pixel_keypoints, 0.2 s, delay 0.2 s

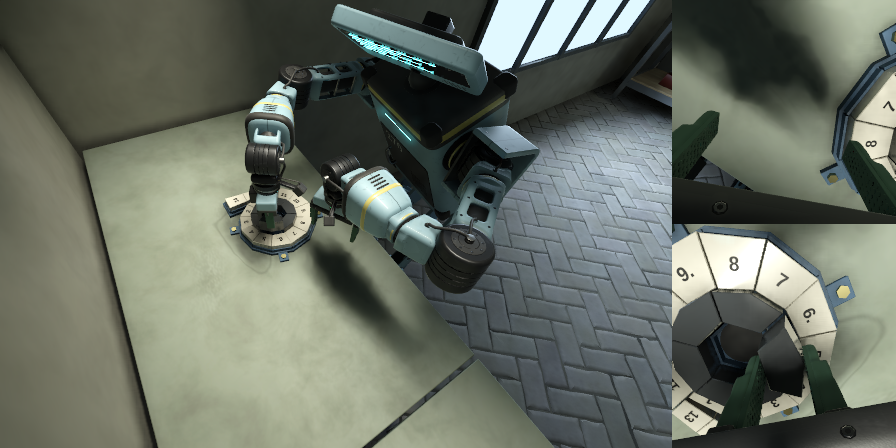R -179 -16 869, -8 63 78, 6 78 -62, 33. L -7 12 866, -8 62 78, -89 -40 22, 110. Base. Camera 768, 8 -62 -78

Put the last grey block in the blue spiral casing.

R432452523436492509435500533 L500461500 B500500500
